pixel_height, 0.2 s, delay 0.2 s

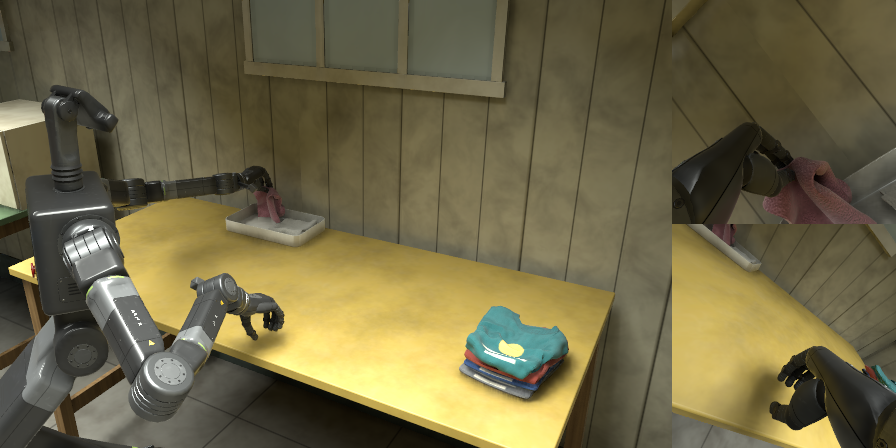R -201 857 1348, 10 98 14, 61 -17 77, 30, tips 15 24 125, 21 69 126, 4 69 125, -12 70 121, -27 72 109. L -261 778 2173, 38 74 56, -41 67 -62, 2, tips 15 -36 125, 22 -53 126, 4 -53 128, -13 -47 122, -28 -49 110. Base. Camera 905, -1 39 92, 100 2 0

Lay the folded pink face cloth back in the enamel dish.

R260329048500500500499t500501499i500500500m500500500r500500500l500499500 L265190117493500505498t506457476i496527486m501518490r500500500l501499500 B500500500
